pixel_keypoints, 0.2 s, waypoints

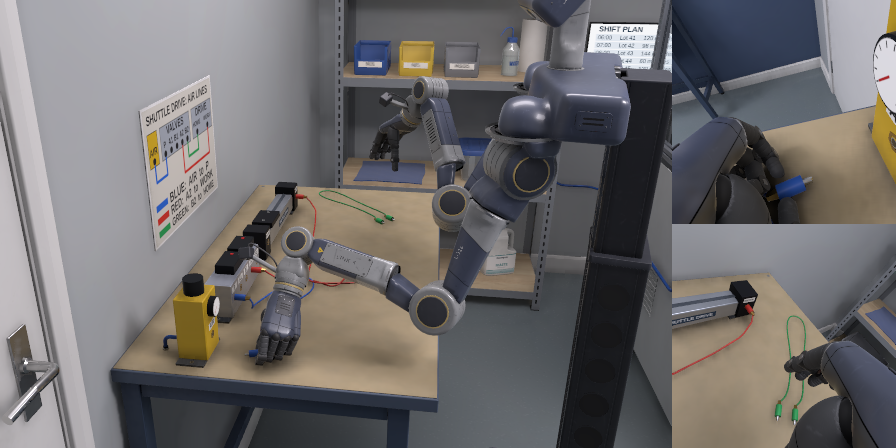R 128 -167 1714, -19 94 29, -41 -35 84, 96, tips 15 -12 123, 21 106 124, 4 106 125, -13 107 122, -28 104 102. L -153 264 1272, -36 87 33, -7 -38 92, 10, tips 17 -29 106, 18 -65 108, 6 -44 75, -10 -40 66, -21 -39 59. Base. Camera 725, 0 -92 -38

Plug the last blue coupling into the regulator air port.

R557338500 L442623500t500500500i500500500m500500500r500500500l500501500 B500500500
